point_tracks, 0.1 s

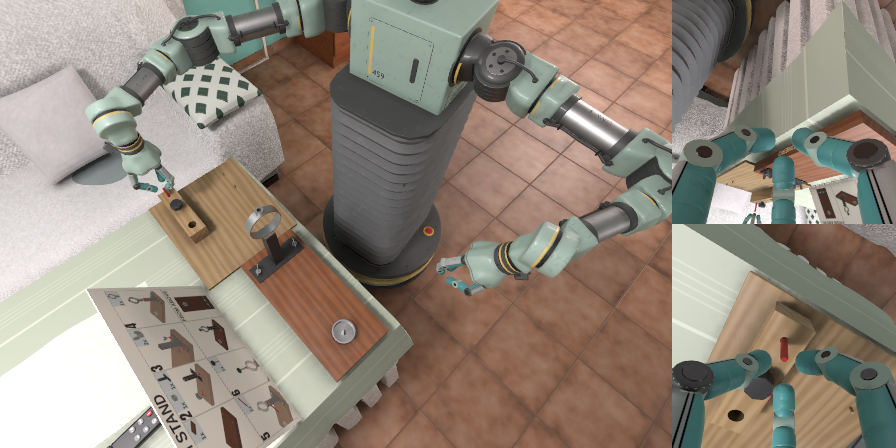R -484 -111 972, 2 50 87, 74 -59 33, 23, tips 0 -20 146, 17 9 146, -17 10 146. L 254 110 793, -43 28 86, 29 94 -17, 16, tips 0 16 147, 14 -8 146, -14 -8 146. Base. Camera 1656, -1 -50 -87
0: (137.7, 153.6, 0.868)
1: (152.4, 187.1, 0.965)
2: (166.5, 178.4, 0.979)
3: (0.000, -0.020, 0.146)
4: (0.017, 0.009, 0.146)
5: (-0.017, 0.010, 0.146)
10: (491.1, 261.5, 0.690)
11: (450.8, 279.5, 0.790)
12: (445.3, 263.9, 0.796)
13: (0.000, 0.016, 0.147)
14: (0.014, -0.008, 0.146)
15: (-0.014, -0.008, 0.146)
base: (0.000, 0.000, 0.000)

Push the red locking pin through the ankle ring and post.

0: (137.9, 154.8, 0.871)
1: (152.2, 188.1, 0.968)
2: (166.4, 179.5, 0.982)
4: (0.017, 0.010, 0.146)
5: (-0.018, 0.010, 0.147)
10: (491.1, 261.4, 0.690)
11: (450.9, 279.4, 0.790)
12: (445.3, 263.8, 0.796)
